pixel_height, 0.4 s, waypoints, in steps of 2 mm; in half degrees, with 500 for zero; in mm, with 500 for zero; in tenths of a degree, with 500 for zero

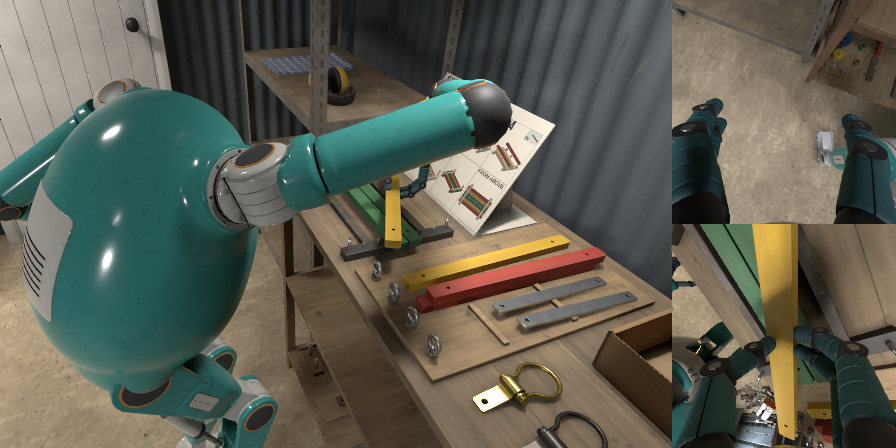R 157 517 937, -34 94 2, 93 34 -10, 17, tips 0 -17 144, 12 17 145, -12 17 145. L -429 858 1121, 38 86 33, 65 0 -76, 126, tips 0 75 145, 12 -74 147, -12 -74 147. Base. Camera 1441, 2 55 83, 100 -3 0

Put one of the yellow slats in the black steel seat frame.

R388172457502450502485t500531482i500479492m500477491 L185250291500500499500 B499500500
